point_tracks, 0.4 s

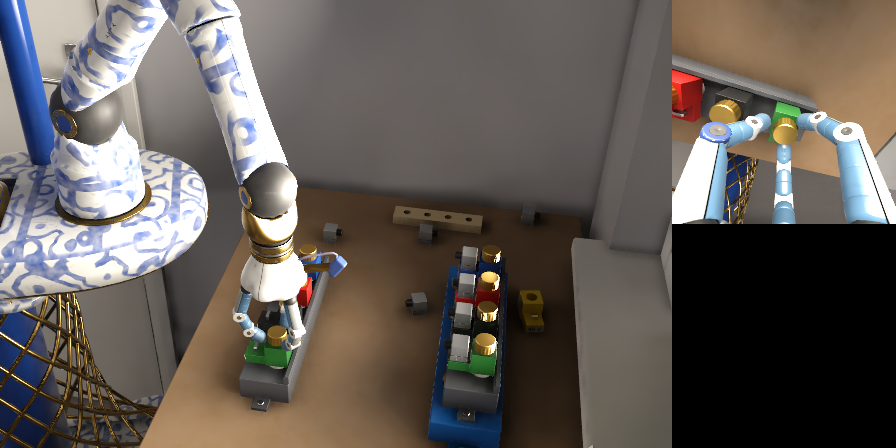R -86 159 1227, 1 81 58, -40 54 -74, 35, tips 0 -26 147, 22 13 147, -22 12 147. Base. Camera 1758, 0 -82 -58
0: (272.3, 267.1, 1.157)
1: (284.5, 319.2, 1.248)
2: (267.8, 342.9, 1.207)
3: (0.000, -0.026, 0.147)
4: (0.022, 0.013, 0.147)
5: (-0.022, 0.012, 0.147)
base: (0.000, 0.000, 0.000)

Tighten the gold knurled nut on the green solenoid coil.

0: (272.7, 267.1, 1.157)
1: (269.0, 319.5, 1.247)
2: (284.4, 342.5, 1.207)
5: (-0.022, 0.012, 0.146)
